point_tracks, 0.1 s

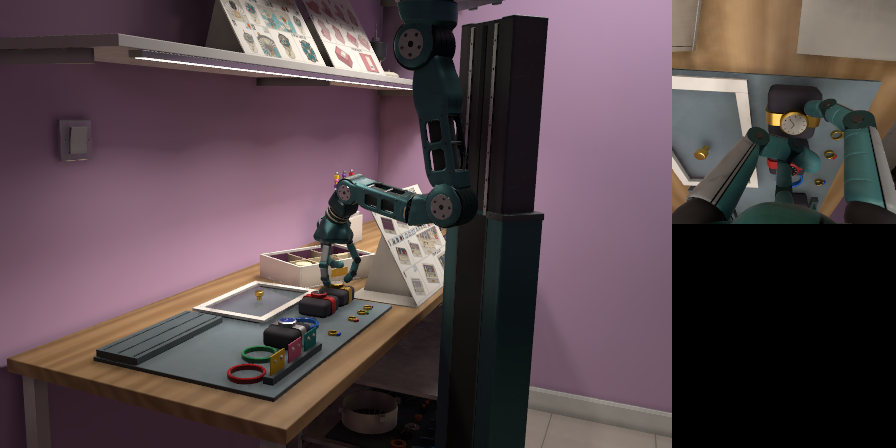R -9 135 1648, -3 98 17, 63 15 -76, 52, tips 0 30 107, 32 18 152, -32 18 152. Base. Camera 489, 2 -98 -17
0: (332.7, 229.6, 1.627)
1: (322.8, 273.3, 1.676)
2: (340.6, 279.4, 1.621)
3: (0.000, 0.030, 0.107)
4: (0.032, 0.018, 0.152)
5: (-0.032, 0.018, 0.152)
base: (0.000, 0.000, 0.000)

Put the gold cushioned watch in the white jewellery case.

0: (332.7, 232.4, 1.629)
1: (322.7, 276.0, 1.677)
2: (340.5, 282.1, 1.622)
5: (-0.031, 0.019, 0.152)
